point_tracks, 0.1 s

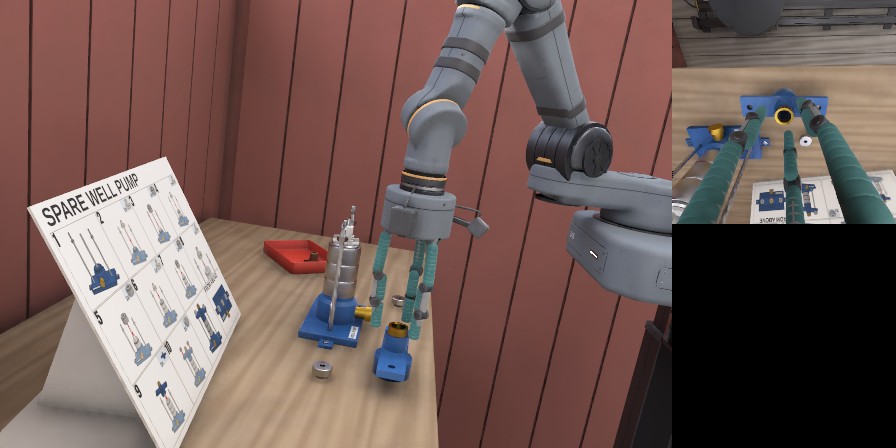R 95 144 862, -13 96 23, 54 26 -80, 54. Base. Camera 410, 13 -96 -23
0: (411.6, 242.4, 0.834)
1: (383.4, 309.3, 0.891)
2: (414.8, 329.0, 0.832)
base: (0.000, 0.000, 0.000)

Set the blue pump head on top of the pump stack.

0: (409.8, 255.5, 0.839)
1: (382.2, 321.2, 0.896)
2: (413.0, 341.6, 0.837)
